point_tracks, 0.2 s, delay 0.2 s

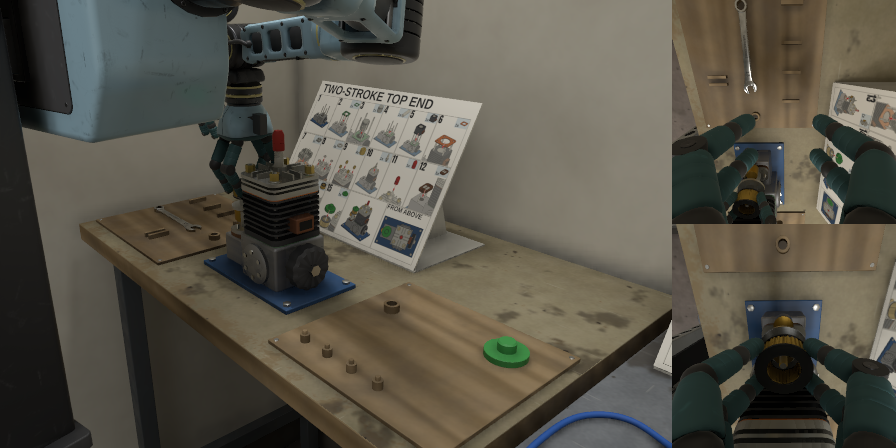R -145 -64 992, 0 94 34, 76 -22 61, 34, tips 19 -25 131, 19 25 131, -19 25 131, -19 -24 131. L -209 -183 1141, 0 94 34, 77 -22 60, 51, tips 19 34 131, 19 -34 131, -19 -33 131, -19 34 131. Base. Camera 412, 0 -94 -34
0: (243.5, 111.1, 0.951)
1: (233.1, 187.1, 0.975)
2: (261.0, 181.1, 1.008)
3: (0.019, -0.025, 0.131)
4: (0.019, 0.025, 0.131)
5: (-0.019, 0.025, 0.131)
6: (-0.019, -0.024, 0.131)
10: (221.2, 61.6, 1.100)
11: (241.4, 124.6, 1.162)
12: (208.4, 129.1, 1.119)
13: (0.019, 0.034, 0.131)
14: (0.019, -0.034, 0.131)
15: (-0.019, -0.033, 0.131)
16: (-0.019, 0.034, 0.131)
base: (0.000, 0.000, 0.000)

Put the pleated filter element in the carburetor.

0: (244.1, 118.5, 0.955)
1: (237.1, 193.0, 0.984)
2: (257.2, 188.6, 1.008)
3: (0.019, -0.017, 0.129)
4: (0.019, 0.013, 0.127)
5: (-0.019, 0.012, 0.128)
6: (-0.019, -0.012, 0.128)
10: (221.2, 61.6, 1.100)
11: (241.3, 124.6, 1.162)
12: (208.5, 129.1, 1.120)
13: (0.019, 0.033, 0.131)
15: (-0.019, -0.034, 0.131)
